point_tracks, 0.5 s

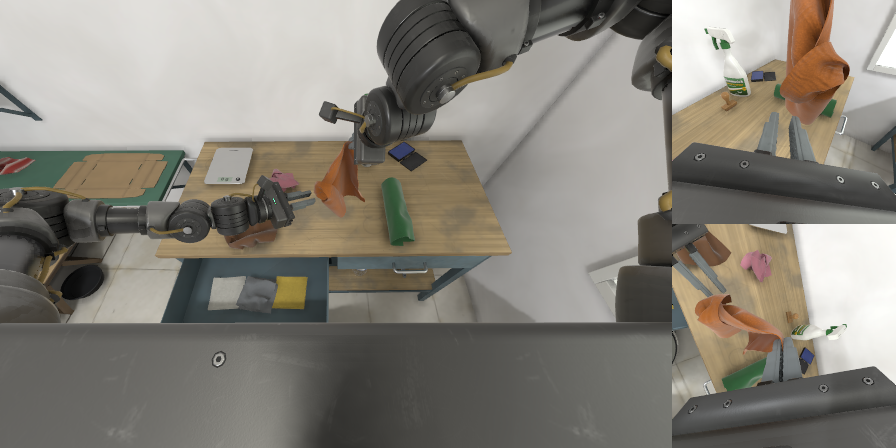R 41 -182 506, -21 -15 97, -1 -99 -15, 2. L -77 -73 632, 79 -26 55, 46 85 -26, 16. Base. Head 0 59. Camera 1573, 0 -52 -86
0: (373.2, 128.5, 0.390)
1: (353.2, 147.3, 0.507)
2: (353.2, 137.2, 0.504)
10: (266.7, 206.4, 0.566)
11: (310.3, 202.4, 0.627)
12: (304.9, 191.9, 0.637)
base: (0.000, 0.000, 0.000)
head: (-0.001, 1.028)

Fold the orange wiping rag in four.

0: (369.6, 122.9, 0.384)
1: (352.9, 141.5, 0.502)
2: (351.9, 132.1, 0.498)
10: (259.8, 214.0, 0.577)
11: (305.9, 207.1, 0.617)
12: (298.8, 194.4, 0.634)
